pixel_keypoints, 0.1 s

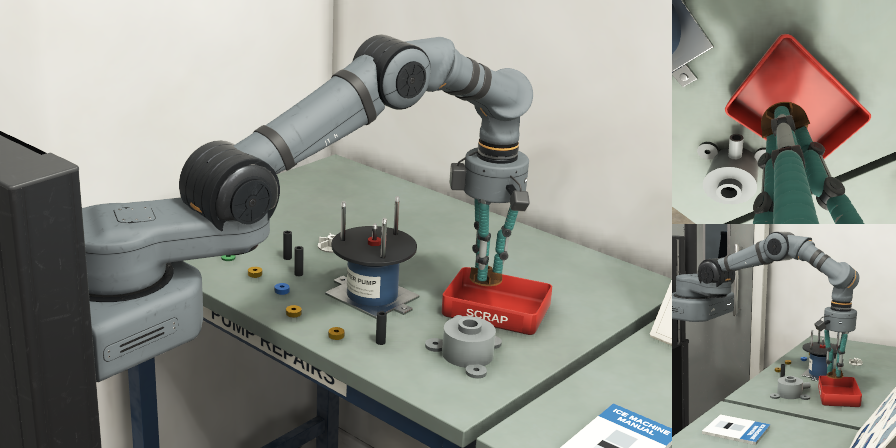R 248 74 1845, -3 91 41, 49 -35 80, 20. Base. Camera 912, 2 -91 -42

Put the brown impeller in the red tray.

R654479504643584506651572503
